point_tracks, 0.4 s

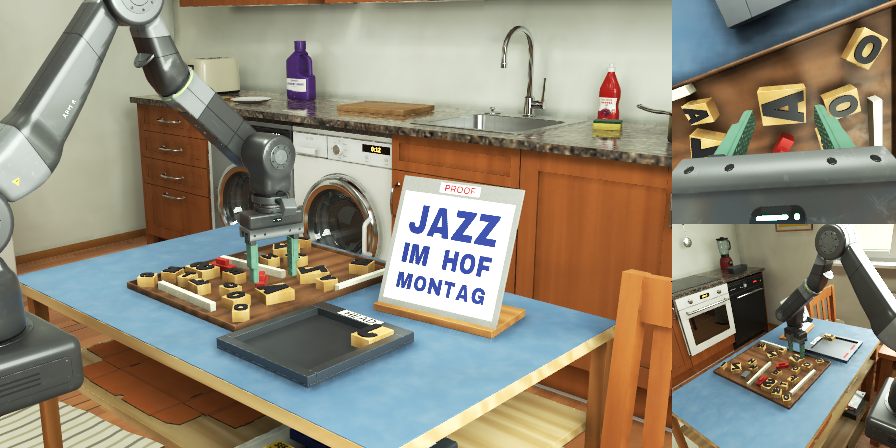R -117 91 1551, 1 97 25, -86 14 -49, 68. Base. Camera 530, -1 -97 -25
0: (270.3, 209.1, 1.521)
1: (293.2, 267.4, 1.572)
2: (251.1, 275.2, 1.529)
base: (0.000, 0.000, 0.000)

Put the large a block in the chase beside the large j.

0: (271.1, 220.1, 1.527)
1: (293.9, 277.8, 1.578)
2: (252.0, 285.9, 1.535)
